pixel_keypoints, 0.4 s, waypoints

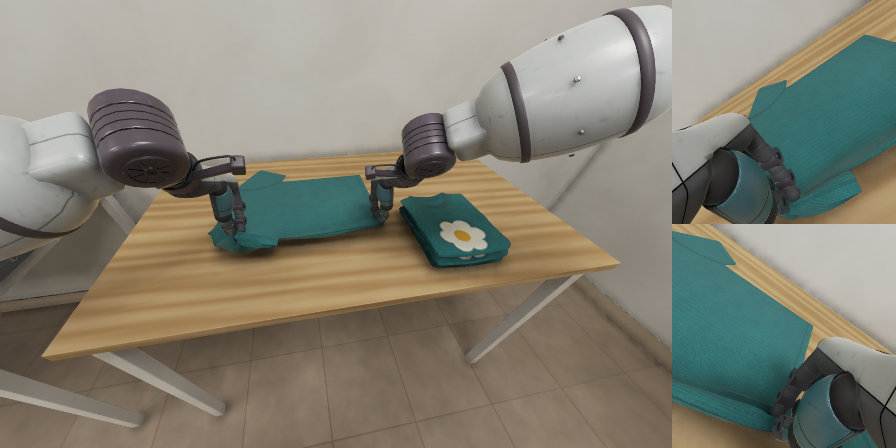R 123 -23 614, 2 79 61, -16 -60 78, 0, tips 23 54 151, 32 71 155, 6 64 151. L -222 9 493, 1 80 60, 17 59 -79, 0, tips 17 -59 149, 33 -62 153, 5 -67 155. Base. Head -10 42. Camera 1246, 0 -74 -67

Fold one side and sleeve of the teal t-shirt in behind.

R547417518545483500543478502t502524489i497478490m500495498 L381404529396489506398482508t508478489i495517492m502512494 B500500500
